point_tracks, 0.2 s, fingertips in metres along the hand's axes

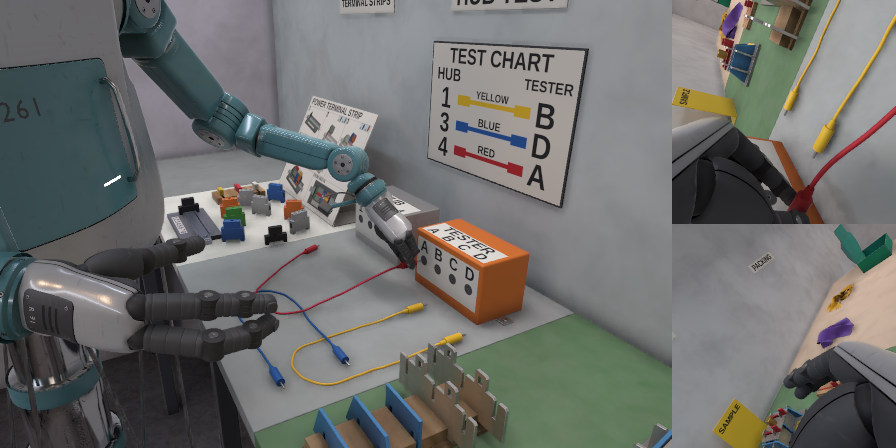R -90 41 399, 78 -16 61, 62 38 -69, 96, tips 15 -12 123, 21 106 124, 4 106 125. L 139 72 979, 40 75 53, -47 -33 82, 2, tips 15 -35 124, 16 -59 126, 7 -45 63. Base. Camera 512, -2 -92 -38
0: (53.5, 315.1, 0.326)
1: (191.3, 244.9, 0.439)
2: (259.0, 311.5, 0.359)
3 thumb: (0.015, -0.012, 0.123)
4 index: (0.021, 0.106, 0.124)
5 middle: (0.004, 0.106, 0.125)
10: (384.7, 213.4, 0.916)
11: (402.9, 257.5, 0.988)
12: (409.3, 261.8, 0.971)
13 thumb: (0.015, -0.035, 0.124)
14 index: (0.016, -0.059, 0.126)
15 middle: (0.007, -0.045, 0.063)
base: (0.000, 0.000, 0.000)

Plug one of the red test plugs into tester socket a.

0: (53.4, 315.4, 0.326)
1: (191.3, 245.1, 0.439)
2: (259.0, 311.8, 0.359)
10: (384.6, 213.5, 0.916)
11: (403.2, 257.7, 0.988)
12: (409.3, 261.8, 0.971)
13 thumb: (0.016, -0.044, 0.122)
14 index: (0.017, -0.050, 0.124)
15 middle: (0.007, -0.045, 0.064)
